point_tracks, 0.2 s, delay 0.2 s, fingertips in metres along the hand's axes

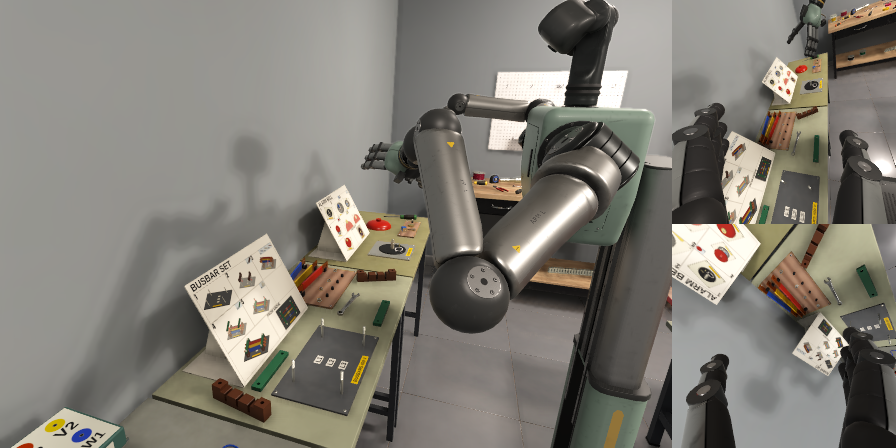R 233 -213 1469, -66 73 17, 44 56 -70, 126, tips 0 -75 145, 23 74 147, 0 74 147, -23 74 147. L 147 -131 957, -7 7 99, 90 44 3, 126, tips 0 76 145, 23 -74 147, 0 -74 147, -23 -74 147. Base. Camera 1548, 1 -95 -31
0: (418.6, 142.6, 1.449)
1: (386.2, 158.1, 1.521)
2: (407.3, 176.0, 1.418)
3 thumb: (0.000, -0.075, 0.145)
4 index: (0.023, 0.074, 0.147)
5 middle: (0.000, 0.074, 0.147)
6 ring: (-0.023, 0.074, 0.147)
10: (407.2, 158.2, 0.838)
11: (421.0, 182.8, 0.960)
12: (368.2, 156.7, 0.955)
13 thumb: (0.000, 0.076, 0.145)
14 index: (0.023, -0.074, 0.147)
15 middle: (0.000, -0.074, 0.147)
16 ring: (-0.023, -0.074, 0.147)
base: (0.000, 0.000, 0.000)

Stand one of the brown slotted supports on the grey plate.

0: (407.0, 152.2, 1.439)
1: (381.0, 174.4, 1.523)
2: (388.3, 177.8, 1.381)
10: (407.2, 158.4, 0.838)
11: (421.0, 182.8, 0.960)
12: (368.1, 156.7, 0.955)
